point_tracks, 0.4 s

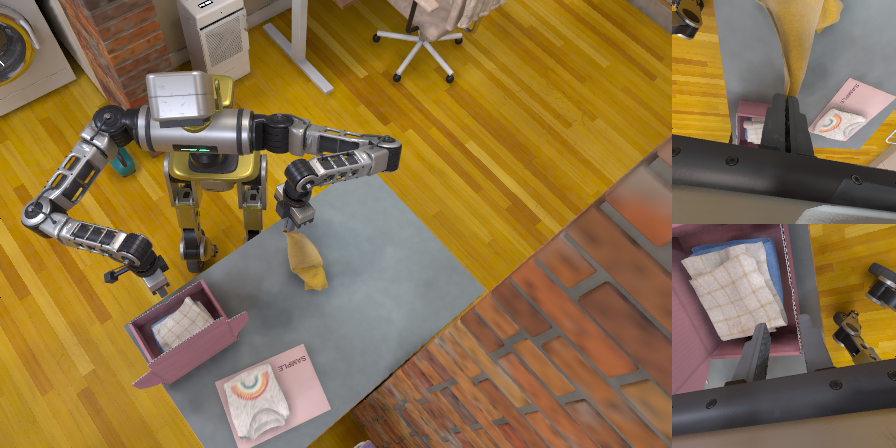R -473 170 1396, -2 54 84, -63 -66 41, 30. L -122 5 1373, -20 56 80, 57 73 -37, 2. Base. Camera 1546, 8 -42 -90
0: (145.2, 265.7, 1.295)
1: (162.8, 293.4, 1.386)
2: (153.7, 280.0, 1.407)
10: (294.7, 197.4, 1.277)
11: (290.7, 227.9, 1.369)
12: (286.3, 221.9, 1.377)
base: (0.000, 0.000, 0.000)

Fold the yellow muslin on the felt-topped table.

0: (141.5, 266.7, 1.293)
1: (159.0, 294.6, 1.384)
2: (150.4, 280.9, 1.405)
10: (291.9, 201.2, 1.272)
11: (287.7, 231.3, 1.364)
12: (283.7, 225.6, 1.372)
base: (-0.004, 0.000, 0.027)
